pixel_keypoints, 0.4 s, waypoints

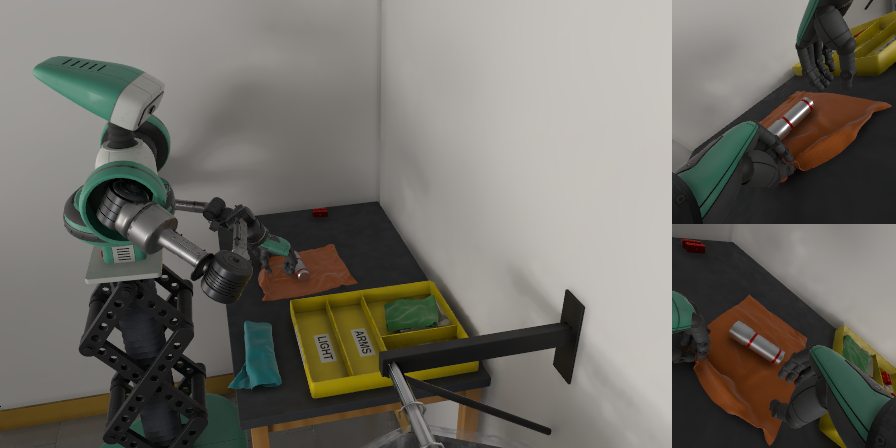R -174 131 1889, -3 85 53, 94 -15 31, 33, tips 15 23 124, 21 71 125, 4 72 125, -13 73 122, -28 75 109. L -230 111 2034, 28 91 30, -96 24 17, 0, tips 15 -42 125, 21 -55 126, 3 -49 126, -13 -47 121, -28 -49 109. Base. Camera 1069, -3 -88 -47

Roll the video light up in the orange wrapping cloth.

R429535492420588493440581494t500499500i500502500m500501500r500500500l500500500 L416499500424551501432548500t502478491i499512495m501508496r500500500l500500500 B500500500
